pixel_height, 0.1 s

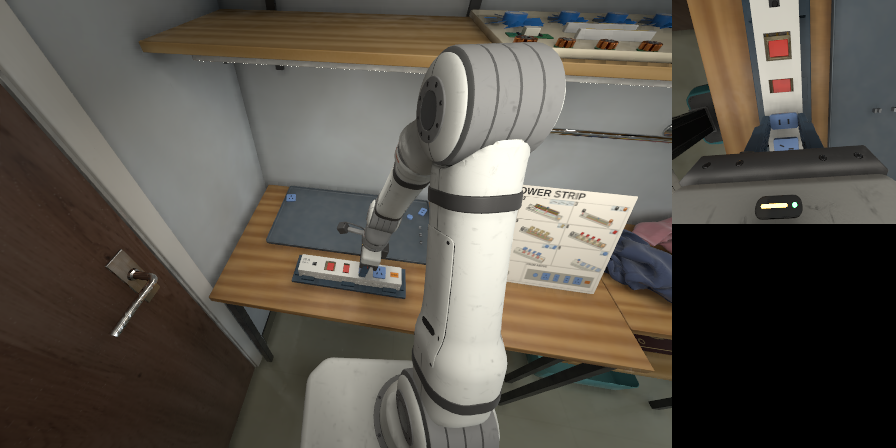R 81 654 422, -14 99 2, 16 0 99, 39. Base. Camera 726, 0 74 67, 100 0 0

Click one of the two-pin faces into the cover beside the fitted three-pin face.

R362266067500500500490
